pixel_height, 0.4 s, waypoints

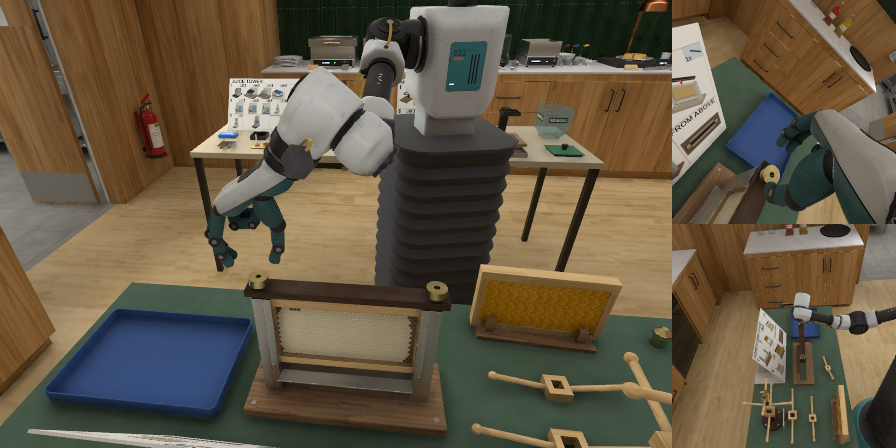R -122 301 437, 0 100 0, -100 0 3, 46, tips 15 16 125, 24 77 125, 6 77 125, -10 40 66, -21 39 59. Base. Camera 599, -1 50 87, 100 2 0

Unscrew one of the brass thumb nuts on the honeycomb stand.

R256261274500510500490t500502500i500498500m500498500r500500499l500499500
